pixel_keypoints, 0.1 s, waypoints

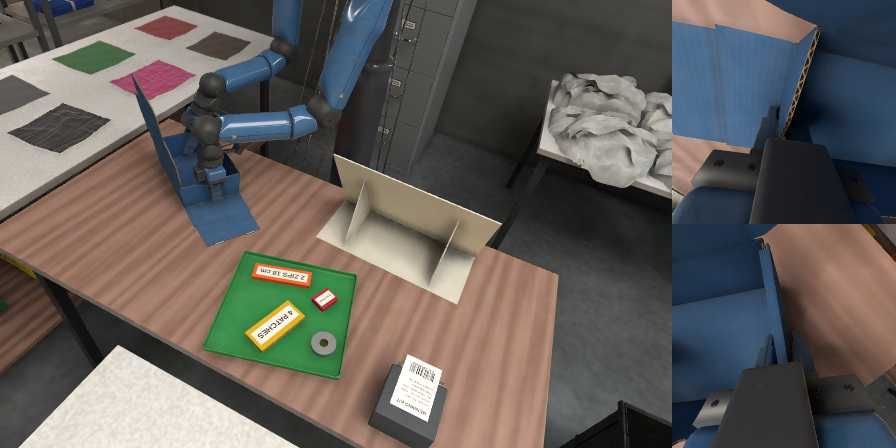R -482 -247 1348, -49 76 42, -53 -64 55, 24. L -357 -83 1222, -13 70 70, -53 -65 55, 22. Base. Camera 863, 12 -70 -70

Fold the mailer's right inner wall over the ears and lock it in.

R364339504352391506350383500 L374407498376449498381462498 B500500500
